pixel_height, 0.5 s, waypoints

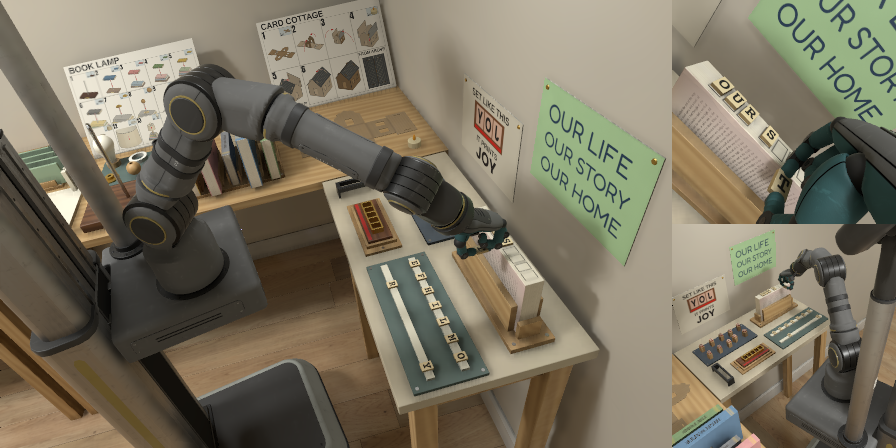R 156 555 527, 5 100 1, 98 -5 21, 8, tips 14 24 90, 15 52 92, 6 37 53. Base. Camera 713, -10 65 75, 99 15 0

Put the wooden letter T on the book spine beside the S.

R512244155500500499492t500503498i501495498m500500500
